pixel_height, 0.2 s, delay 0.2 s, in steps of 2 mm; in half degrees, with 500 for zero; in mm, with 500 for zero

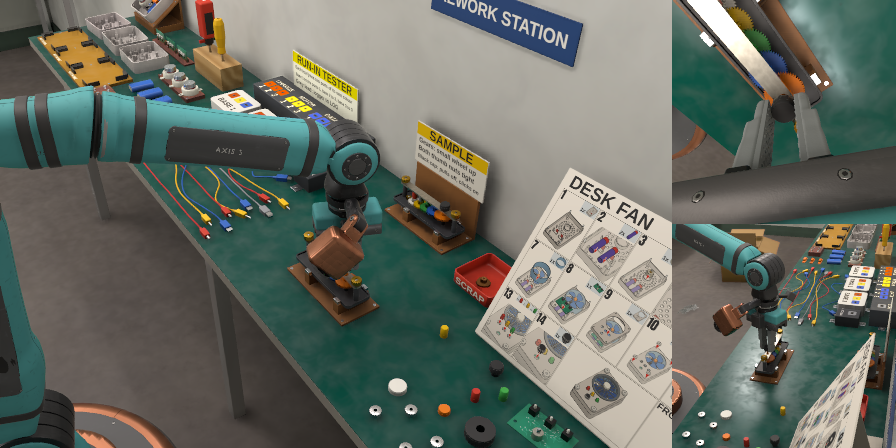R 17 742 881, 0 100 0, 98 0 18, 19. Camera 1639, 0 60 80, 100 0 0

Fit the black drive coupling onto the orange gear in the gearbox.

R346265444500481500481
